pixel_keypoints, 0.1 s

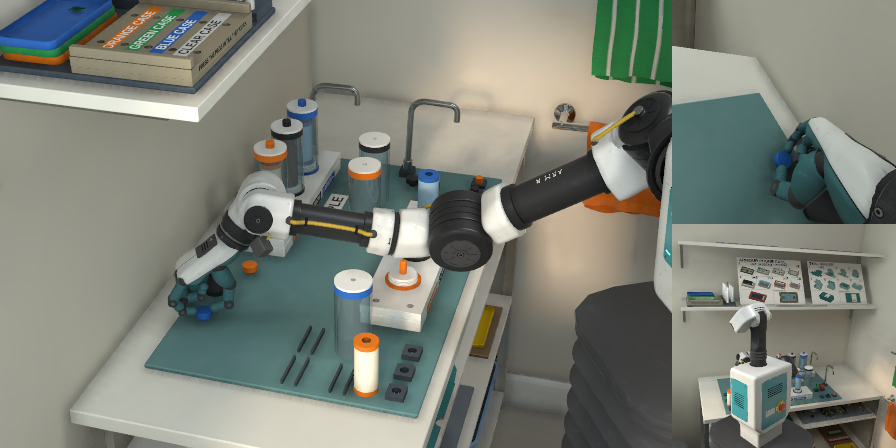R -214 146 1814, 0 86 51, -97 12 -20, 10, tips 18 29 106, 18 65 107, 6 44 71, -10 40 63, -21 39 57. Base. Camera 1889, -1 -86 -51

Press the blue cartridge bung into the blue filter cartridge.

R364527496375619496364622497t500506498i501493498m500500497r500500498l501501498 B500500500
